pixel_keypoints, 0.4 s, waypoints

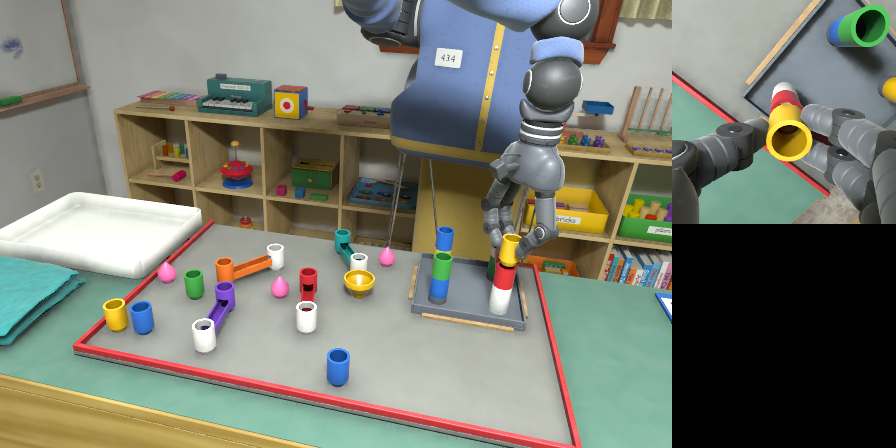R 304 29 827, -4 89 46, -41 -44 80, 21, tips 0 -21 176, 15 22 178, -15 23 178. Base. Camera 548, 3 -90 -44

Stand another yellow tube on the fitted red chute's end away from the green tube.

R689442511679543517668531503t500524489i500480492m500481492 B500501500
